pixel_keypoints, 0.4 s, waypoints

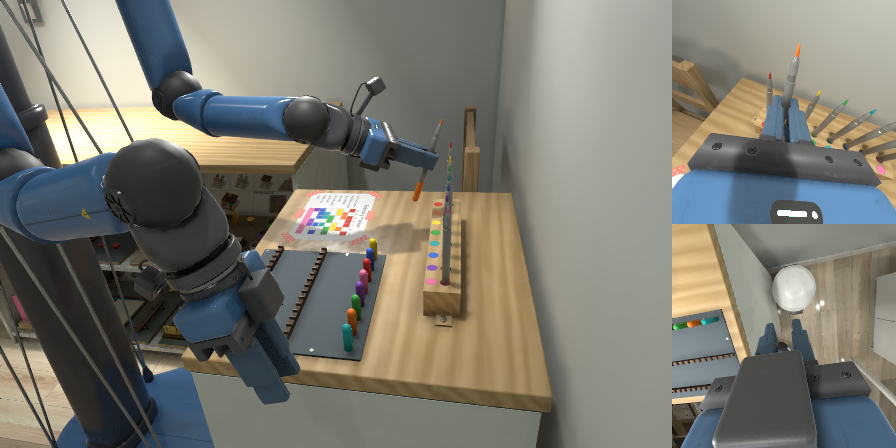R -58 153 484, 41 83 37, -22 49 -84, 24. L 161 -114 850, 94 26 21, 5 52 -85, 10. Base. Camera 1273, -9 -87 -48

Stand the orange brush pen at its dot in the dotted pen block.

R381586500 L541404509610413501607407492 B500500500
